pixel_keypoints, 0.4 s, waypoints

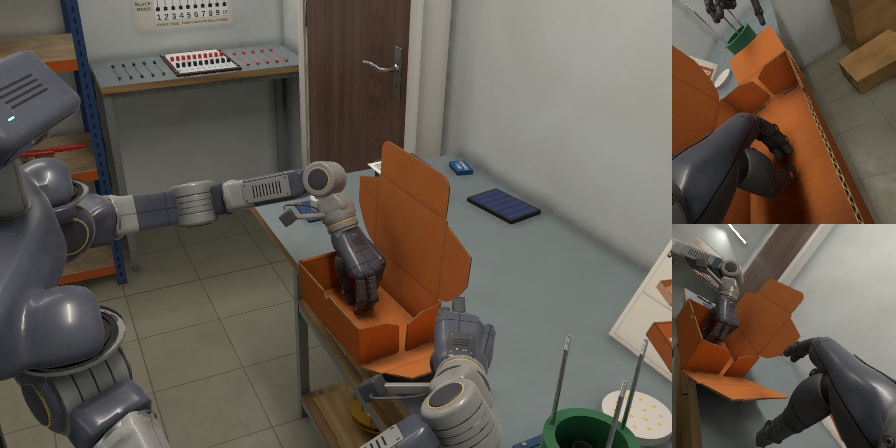R 157 181 937, 12 38 92, 14 -92 36, 96, tips 15 -12 123, 23 106 124, 7 106 125, -10 40 67, -21 38 63. L 35 146 1240, 0 88 47, -59 -37 72, 11, tips 16 -37 122, 23 -64 125, 6 -62 124, -10 -41 58, -22 -41 53. Base. Camera 727, 0 -88 -47

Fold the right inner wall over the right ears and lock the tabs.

R613661501t500500500i500500501m500500500r500500500l501500498 L518537504509611508524628501t499510502i501496501m500496501r500501508l500501506 B500500500
